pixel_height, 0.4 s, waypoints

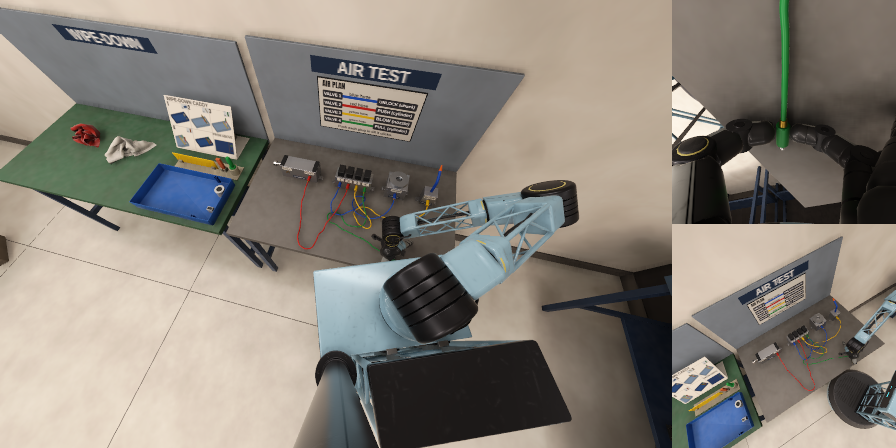R 270 1090 358, 18 98 -11, 64 -3 77, 15, tips 0 -22 158, 30 125 157, 0 17 160, -30 125 157. Camera 1094, 0 89 45, 100 0 0

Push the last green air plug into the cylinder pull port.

R390258005500501500485t500505498i500498502m500490495r500497502
